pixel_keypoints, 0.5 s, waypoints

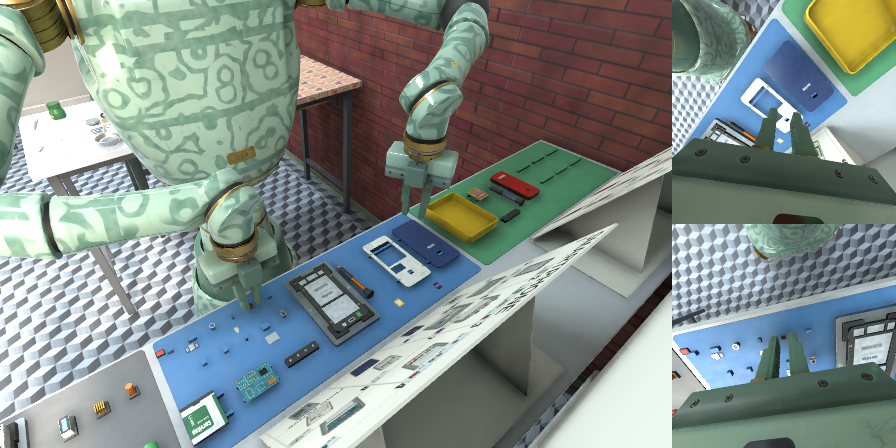R -149 130 648, 1 77 64, 80 -39 45, 13. L 146 -27 696, 2 77 64, 92 25 -32, 20. Base. Camera 542, -1 -76 -64

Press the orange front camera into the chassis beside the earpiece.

R401541509405621508422608508 B500500500
